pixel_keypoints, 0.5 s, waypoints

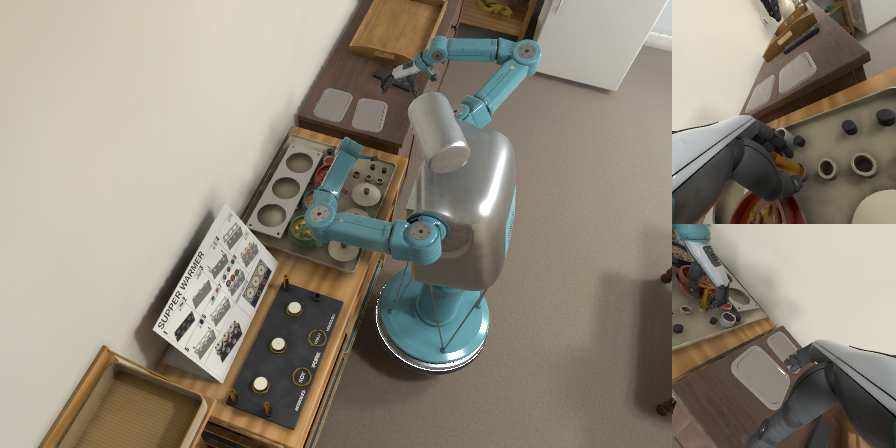R 232 -478 2038, -3 57 82, -98 -16 8, 96, tips 15 -12 123, 21 106 124, 4 106 125. L 34 -209 2002, -3 57 82, 18 81 -55, 25, tips 15 -26 124, 24 -66 125, 6 -66 125. Base. Camera 1579, 3 -56 -82

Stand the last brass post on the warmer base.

R567263500578306500547299500t500500500i500500500 L510378501510417503507407499t500493500i500508500m500508500 B500500500
